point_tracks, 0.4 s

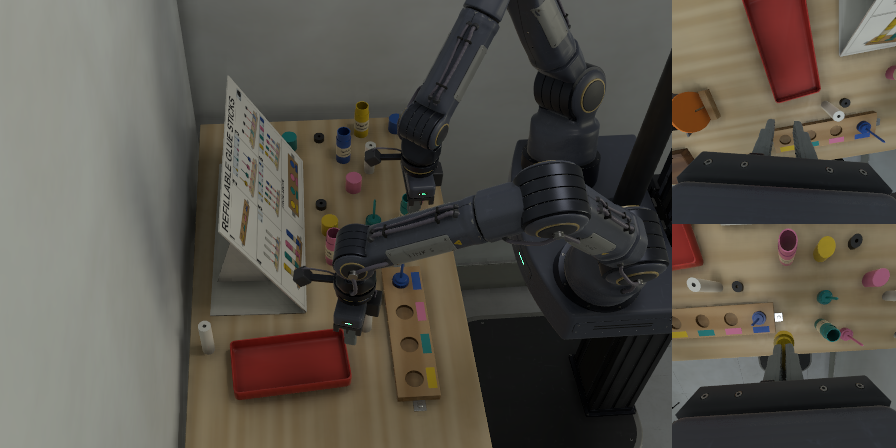R 151 -30 1667, -1 64 77, -9 -77 63, 5. L 29 185 1494, -1 64 77, 22 -75 62, 26. Base. Camera 1430, 1 -64 -77
0: (417.7, 165.3, 1.575)
1: (413.3, 212.5, 1.659)
2: (411.4, 202.9, 1.675)
10: (353.4, 289.6, 1.401)
11: (354.3, 318.3, 1.508)
12: (349.0, 340.1, 1.479)
base: (0.000, 0.000, 0.000)

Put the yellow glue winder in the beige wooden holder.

0: (420.2, 209.5, 1.515)
1: (415.9, 255.5, 1.600)
2: (413.6, 247.2, 1.613)
10: (328.7, 328.0, 1.339)
11: (331.9, 355.3, 1.446)
12: (324.6, 378.5, 1.418)
base: (0.000, 0.000, 0.001)
